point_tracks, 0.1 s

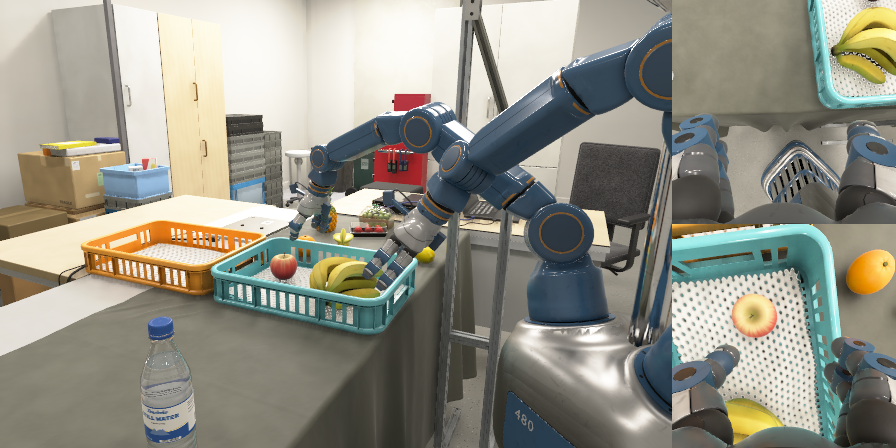R -80 13 1337, -27 85 46, 59 -23 77, 84, tips 0 -54 116, 15 53 118, -15 53 118. L 104 69 872, -50 73 45, 44 -24 87, 115, tips 0 72 115, 15 -71 117, -15 -71 118. Camera 516, 0 -96 -26
0: (317.3, 189.9, 1.282)
1: (294.3, 232.2, 1.297)
2: (318.0, 223.4, 1.377)
3: (0.000, -0.054, 0.116)
4: (0.015, 0.053, 0.118)
5: (-0.015, 0.053, 0.118)
10: (431.1, 211.6, 0.818)
11: (403.3, 250.0, 0.931)
12: (378.7, 272.8, 0.814)
13: (0.000, 0.072, 0.115)
14: (0.015, -0.071, 0.117)
15: (-0.015, -0.071, 0.118)

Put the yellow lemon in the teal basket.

0: (332.4, 189.8, 1.300)
1: (312.2, 231.7, 1.322)
2: (334.6, 223.6, 1.391)
3: (0.000, -0.049, 0.116)
4: (0.015, 0.049, 0.118)
5: (-0.015, 0.048, 0.118)
10: (431.1, 211.6, 0.818)
11: (403.3, 250.0, 0.931)
12: (378.7, 272.7, 0.814)
14: (0.015, -0.071, 0.118)
15: (-0.015, -0.071, 0.117)
